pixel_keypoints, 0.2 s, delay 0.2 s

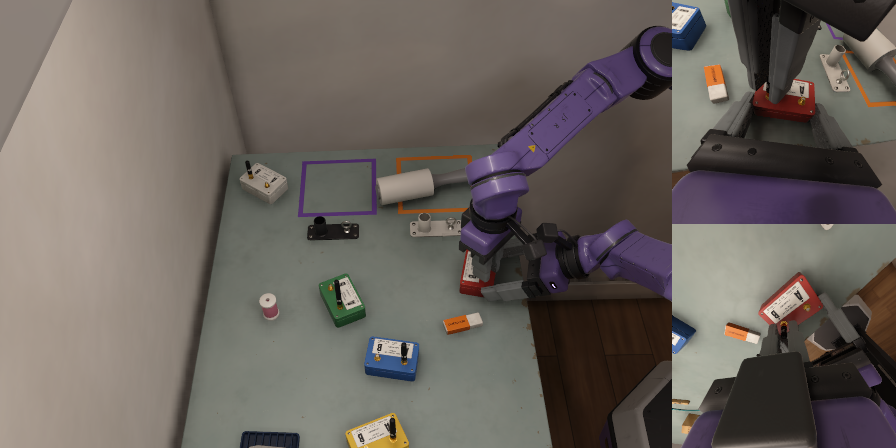R 247 72 1172, 9 65 76, 70 -58 42, 16. L 268 82 1209, -78 20 59, 26 -75 61, 79. Base. Camera 1815, -8 -65 -76

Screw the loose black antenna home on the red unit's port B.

R654492499644569502651558497 L724552500660540498652602503
